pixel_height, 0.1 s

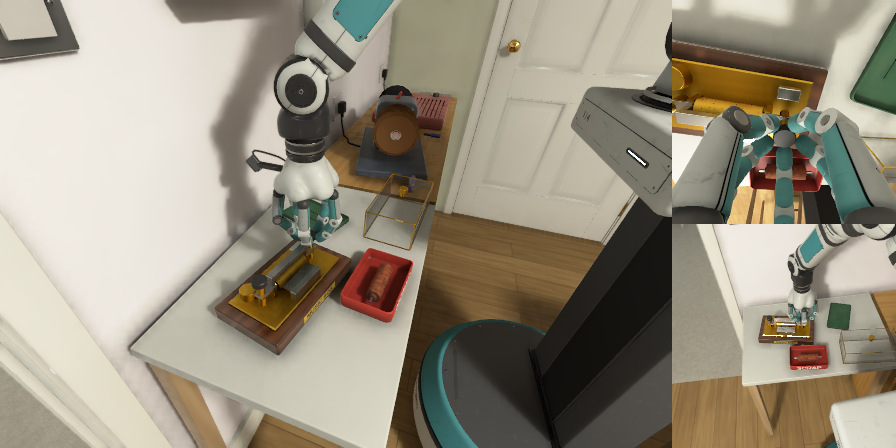R -42 348 455, 0 100 0, 97 -1 25, 25, tips 0 -21 146, 19 -6 146, 12 17 147, -12 17 147, -19 -6 146. Camera 443, 1 59 81, 100 -2 0

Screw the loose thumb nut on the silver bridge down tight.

R308231095499490501507t500497500i503499500m502503500r498504500l496499501
